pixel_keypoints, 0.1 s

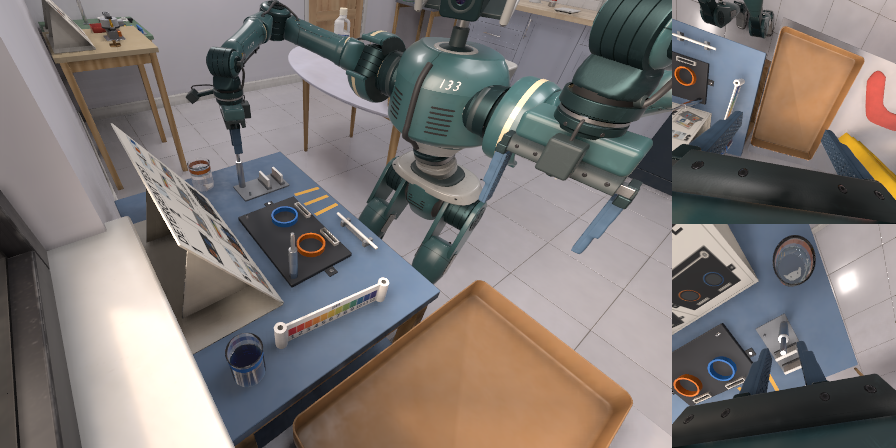R -268 -212 894, -6 74 67, -38 -63 67, 36. L 245 -11 414, -7 74 67, 67 53 -52, 110. Base. Camera 599, 7 -74 -67

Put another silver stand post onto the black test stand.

R394320505 B500500500
